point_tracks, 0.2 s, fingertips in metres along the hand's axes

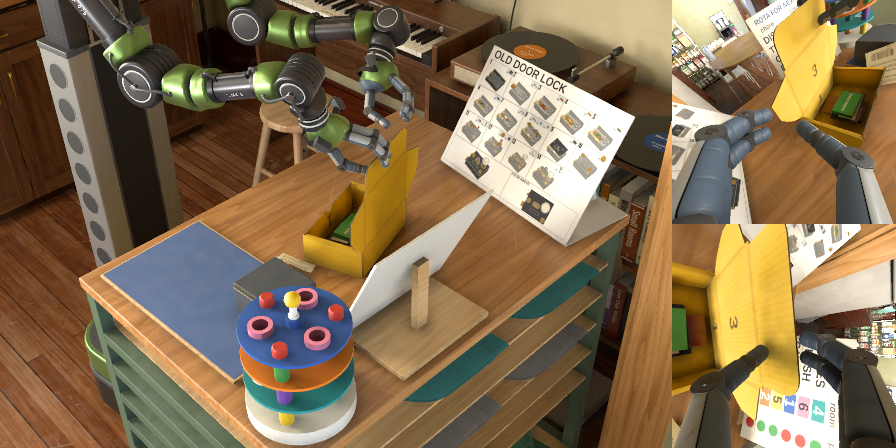R 76 -118 1670, 80 49 34, 56 -42 -71, 34, tips 0 -26 146, 12 25 147, -12 25 147. L 129 -234 1891, 28 85 -45, -88 41 23, 26, tips 0 22 145, 12 -21 147, -12 -21 147. Base. Camera 1160, -4 -80 -60
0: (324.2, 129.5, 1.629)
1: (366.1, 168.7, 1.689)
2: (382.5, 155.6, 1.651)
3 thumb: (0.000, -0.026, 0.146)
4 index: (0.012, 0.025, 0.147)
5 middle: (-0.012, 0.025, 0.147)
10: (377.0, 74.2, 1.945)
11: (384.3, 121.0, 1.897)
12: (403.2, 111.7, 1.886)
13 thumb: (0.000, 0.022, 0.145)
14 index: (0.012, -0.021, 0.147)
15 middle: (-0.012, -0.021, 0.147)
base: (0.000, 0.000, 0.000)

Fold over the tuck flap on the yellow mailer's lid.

0: (324.2, 129.5, 1.629)
1: (367.7, 167.5, 1.685)
2: (380.9, 156.9, 1.654)
3 thumb: (0.000, -0.020, 0.146)
4 index: (0.012, 0.021, 0.147)
5 middle: (-0.012, 0.021, 0.147)
10: (377.1, 74.2, 1.945)
11: (384.4, 121.1, 1.896)
12: (403.3, 111.8, 1.886)
14 index: (0.012, -0.021, 0.146)
15 middle: (-0.012, -0.020, 0.146)
